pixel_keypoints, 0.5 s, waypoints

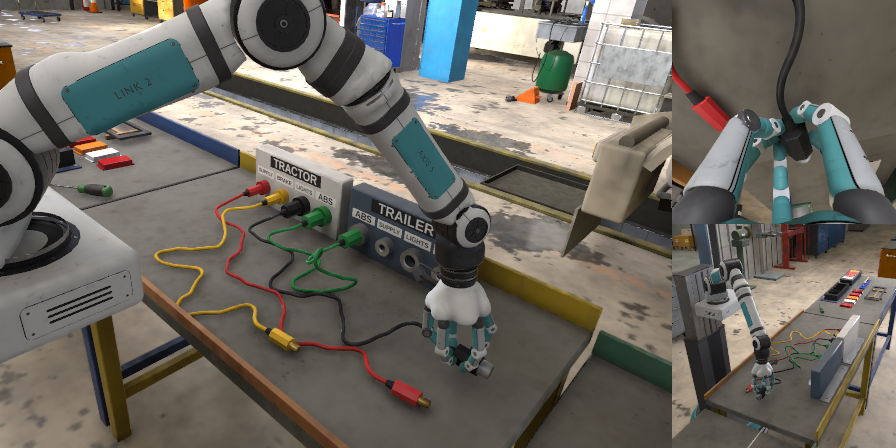R 209 228 869, 6 92 39, 92 10 -37, 34, tips 0 -10 142, 24 -9 147, 26 28 145, -20 18 148, -13 -4 143. Base. Camera 1493, 7 -89 -46

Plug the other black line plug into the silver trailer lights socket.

R621596495607682492630688498t500519486i458515468m474471480r532467466l532511473 B500500500
